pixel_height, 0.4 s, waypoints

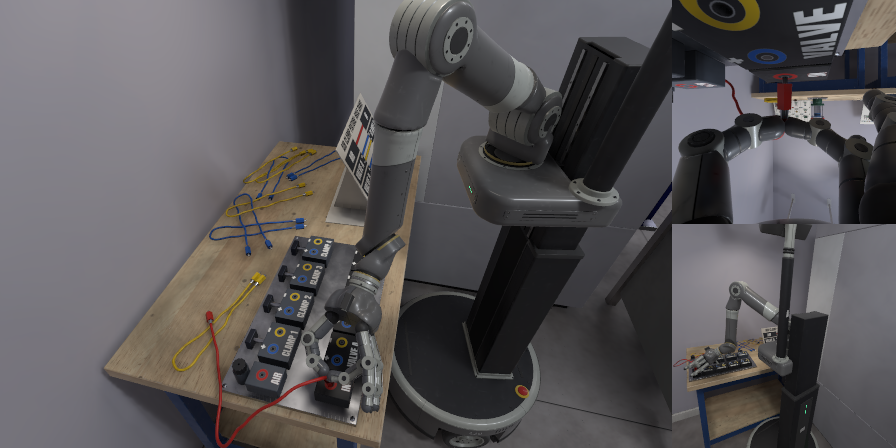R -33 652 320, -41 46 -79, 87 -5 -48, 0, tips 0 -11 159, 30 94 176, 0 10 162, -30 94 176. Base. Camera 747, -1 65 76, 100 2 0

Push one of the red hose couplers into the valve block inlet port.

R329373084501500499500t500518487i500501500m500471478r500501500 B500500500
